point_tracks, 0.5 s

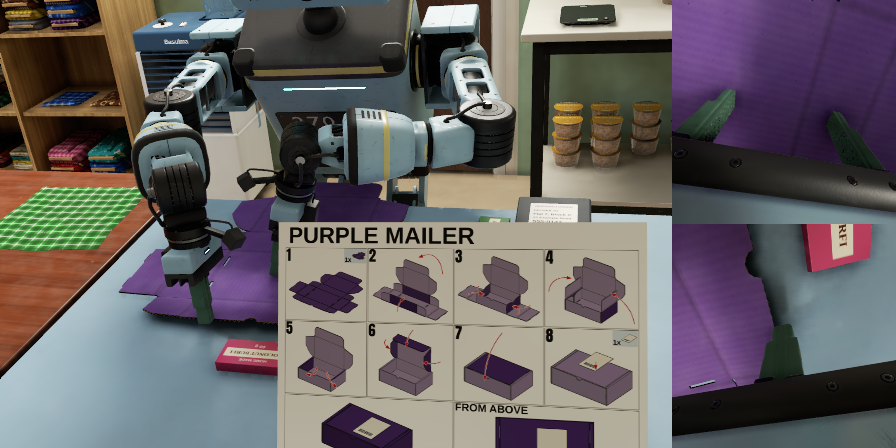R -204 141 1206, 13 94 33, -25 35 -90, 0. L -90 51 1374, -15 84 52, 23 -48 85, 101. Base. Camera 695, -10 -88 -47
0: (189.6, 242.2, 1.166)
1: (206.8, 310.8, 1.215)
2: (201.7, 316.7, 1.196)
10: (293.0, 193.5, 1.312)
11: (293.9, 235.0, 1.426)
12: (274.4, 269.7, 1.323)
base: (0.000, 0.000, 0.000)

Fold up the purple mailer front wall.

0: (193.5, 212.4, 1.173)
1: (212.3, 279.5, 1.227)
2: (207.5, 285.4, 1.209)
10: (294.0, 201.2, 1.317)
11: (294.8, 242.3, 1.430)
12: (276.1, 277.4, 1.327)
